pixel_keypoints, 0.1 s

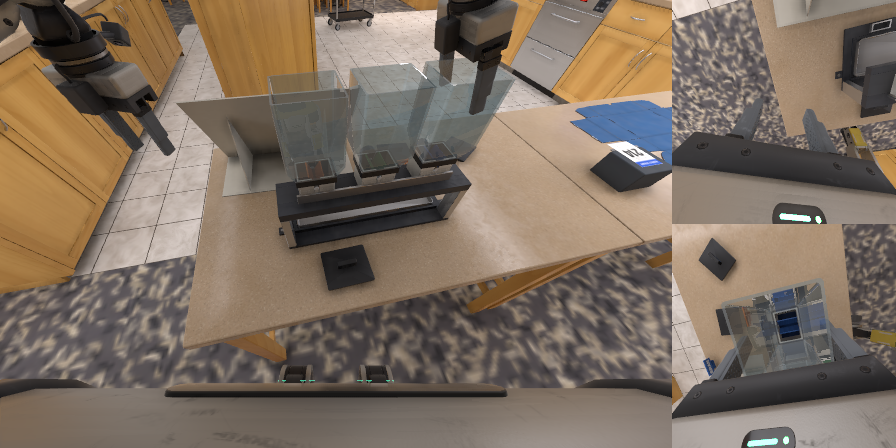R 219 -236 395, 30 50 81, 21 80 -57, 96. L -330 -141 397, 0 58 82, 98 18 -13, 56. Base. Head 0 54. Camera 1292, 0 -58 -81

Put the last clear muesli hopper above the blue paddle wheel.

R636168503604278511643328491 L254264501 B500500500
